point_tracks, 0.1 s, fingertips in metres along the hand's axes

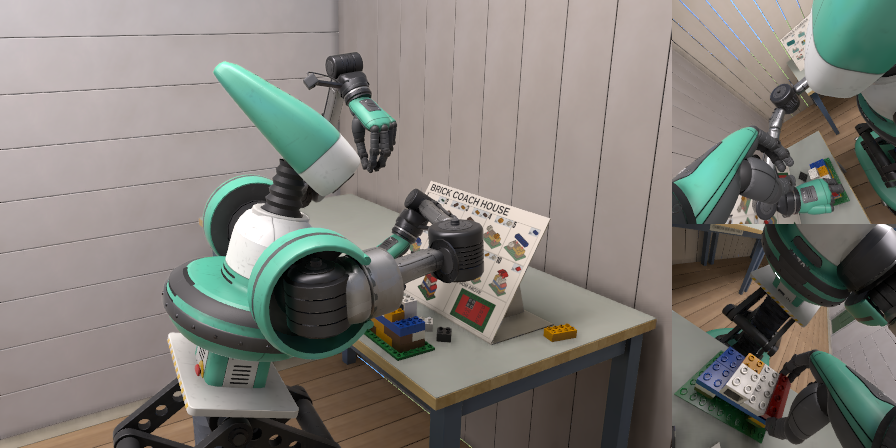R 109 163 1427, 1 95 31, -88 15 -44, 58, tips 15 11 124, 23 83 125, 6 83 125, -10 43 56, -22 42 51. L 70 -125 1327, 1 95 30, -60 -23 77, 10, tips 15 -34 125, 23 -59 126, 6 -59 126, -10 -40 66, -22 -39 59. Base. Camera 1426, -1 -96 -30
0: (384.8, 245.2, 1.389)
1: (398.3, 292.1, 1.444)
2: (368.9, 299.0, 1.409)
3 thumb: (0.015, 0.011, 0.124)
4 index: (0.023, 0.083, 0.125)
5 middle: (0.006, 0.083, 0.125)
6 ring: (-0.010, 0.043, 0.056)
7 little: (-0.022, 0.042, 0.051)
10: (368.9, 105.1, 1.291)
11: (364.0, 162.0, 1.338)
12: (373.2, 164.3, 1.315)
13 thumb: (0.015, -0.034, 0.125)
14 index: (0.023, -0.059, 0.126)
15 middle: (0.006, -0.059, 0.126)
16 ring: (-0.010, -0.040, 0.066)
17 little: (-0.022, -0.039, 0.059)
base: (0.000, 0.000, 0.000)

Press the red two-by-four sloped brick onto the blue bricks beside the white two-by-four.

0: (385.2, 244.8, 1.389)
1: (395.9, 292.4, 1.441)
2: (372.2, 297.9, 1.413)
3 thumb: (0.017, 0.042, 0.118)
4 index: (0.022, 0.067, 0.123)
5 middle: (0.006, 0.069, 0.122)
6 ring: (-0.010, 0.043, 0.055)
10: (368.8, 105.0, 1.290)
11: (364.0, 161.9, 1.338)
12: (373.3, 164.3, 1.315)
15 middle: (0.006, -0.060, 0.126)
17 little: (-0.021, -0.039, 0.059)
